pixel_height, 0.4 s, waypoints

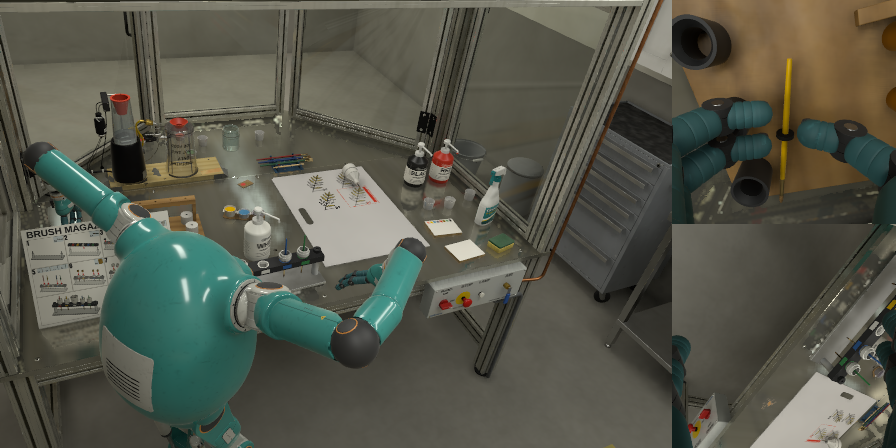R 180 991 1055, -31 91 26, -86 -39 34, 126, tips 0 -75 146, 12 74 147, -12 74 147. L -797 1263 1590, 11 99 7, 7 6 -100, 15, tips 0 17 129, 12 -15 131, -12 -15 130. Base. Camera 1334, 6 58 81, 99 -11 0

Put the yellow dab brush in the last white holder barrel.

R364299343499501499500t500500500i500500500m500500500 L080237033500500500499t500500500i500500500m500500500 B500500500
